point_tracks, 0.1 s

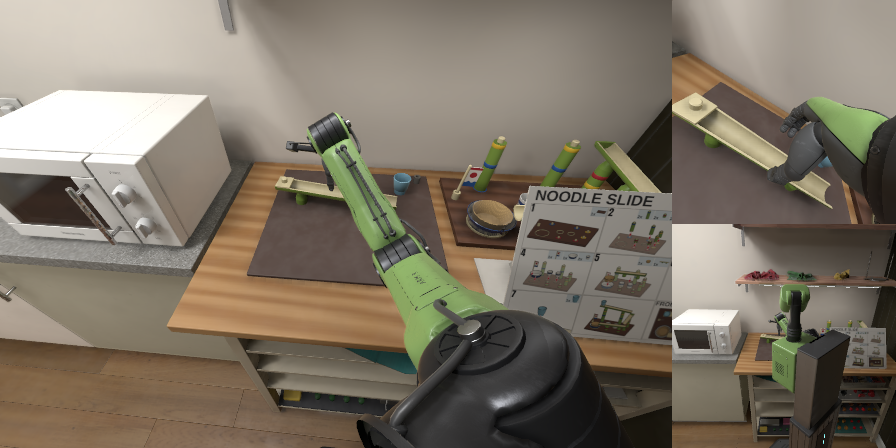R -5 -130 769, 2 65 76, 18 -75 63, 61, tips 15 8 124, 24 85 125, 6 84 125, -10 40 66. Base. Head -40 45. Camera 574, 0 -71 -70
0: (331.6, 137.2, 0.677)
1: (330.2, 185.6, 0.743)
2: (335.8, 166.4, 0.794)
3: (0.015, 0.008, 0.124)
4: (0.024, 0.085, 0.125)
5: (0.006, 0.084, 0.125)
6: (-0.010, 0.040, 0.066)
base: (0.000, 0.000, 0.000)
head: (-0.696, 0.782)

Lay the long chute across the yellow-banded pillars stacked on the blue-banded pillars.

0: (327.7, 139.0, 0.700)
1: (325.6, 187.0, 0.759)
2: (331.6, 169.7, 0.814)
4: (0.024, 0.084, 0.125)
5: (0.006, 0.085, 0.125)
6: (-0.010, 0.040, 0.065)
